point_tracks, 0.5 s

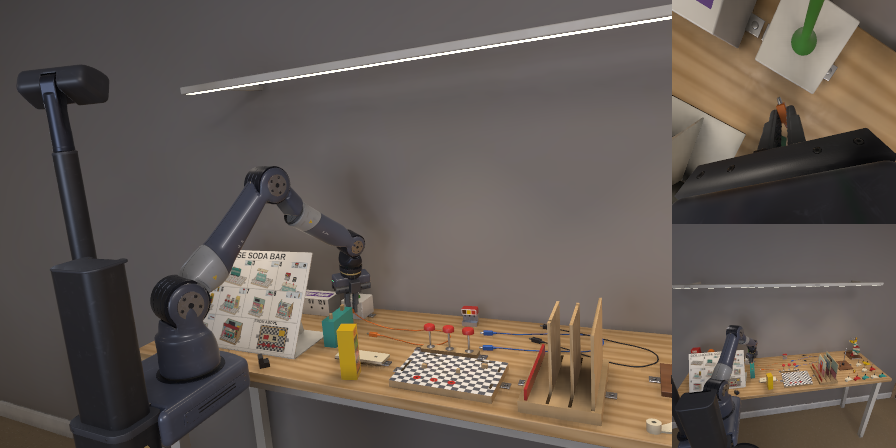R 49 265 1690, 3 93 36, 95 -14 27, 11. Base. Camera 618, -10 -98 -18
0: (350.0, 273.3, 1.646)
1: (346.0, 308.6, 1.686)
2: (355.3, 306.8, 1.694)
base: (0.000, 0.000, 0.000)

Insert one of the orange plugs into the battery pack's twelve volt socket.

0: (321.9, 272.3, 1.704)
1: (324.7, 305.3, 1.750)
2: (330.6, 305.3, 1.744)
